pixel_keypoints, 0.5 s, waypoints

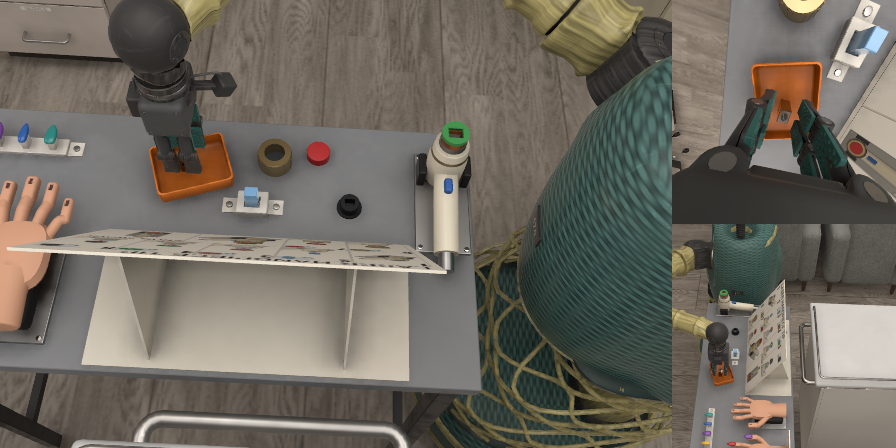R -216 -105 934, -4 46 89, -4 89 -46, 32. Camera 844, 4 -45 -89

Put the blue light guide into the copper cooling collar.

R354291427371355436366403434
